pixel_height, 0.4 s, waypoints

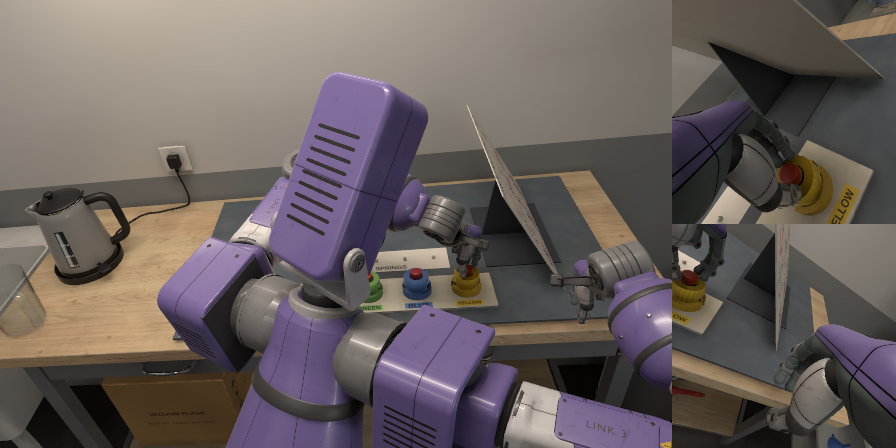R 364 733 656, 1 100 1, 27 -1 96, 28, tips 15 25 124, 24 68 125, 6 68 125, -10 40 66. L 194 768 835, -1 100 0, -54 0 -84, 27, tips 15 -26 124, 24 -68 125, 7 -68 125, -10 -40 62. Base. Camera 855, -7 59 80, 99 12 0

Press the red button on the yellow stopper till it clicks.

R580307121500500500501t500500500i500500500m500499500r500500500 L468256105500500500501t500500500i499500500m500500500r500500503 B500500500
